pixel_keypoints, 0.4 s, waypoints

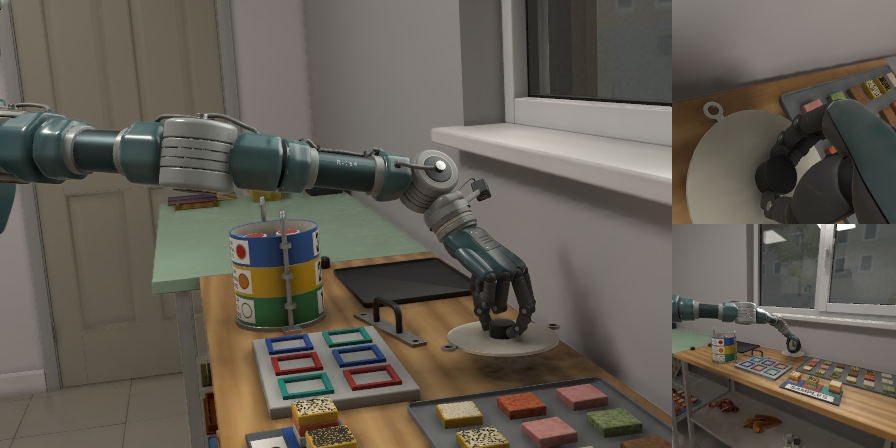R 228 137 1184, 8 98 18, 71 8 -70, 29, tips 15 24 124, 24 69 126, 6 69 125, -10 41 57, -22 41 52. Base. Camera 1272, -7 -98 -18

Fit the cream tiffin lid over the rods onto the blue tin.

R630420512624546506646548517t502510498i499493498m500496499r499503498l500500499 B500500500
